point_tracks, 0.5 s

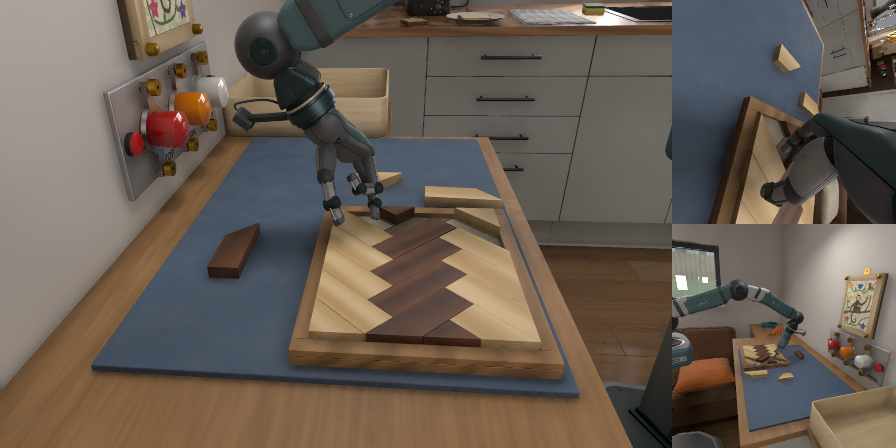R 27 -16 692, 17 98 -3, 72 -11 68, 34, tips 15 13 124, 15 81 126, 6 43 74. Base. Camera 382, -2 -88 -48
0: (339.9, 123.2, 0.696)
1: (340.9, 213.1, 0.674)
2: (369.3, 209.4, 0.711)
3: (0.015, 0.013, 0.124)
4: (0.015, 0.081, 0.126)
5: (0.006, 0.043, 0.074)
base: (0.000, 0.000, 0.000)

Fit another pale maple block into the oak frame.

0: (343.4, 113.8, 0.697)
1: (343.9, 202.5, 0.669)
2: (372.7, 200.6, 0.711)
3: (0.015, 0.010, 0.124)
4: (0.015, 0.084, 0.126)
5: (0.007, 0.043, 0.074)
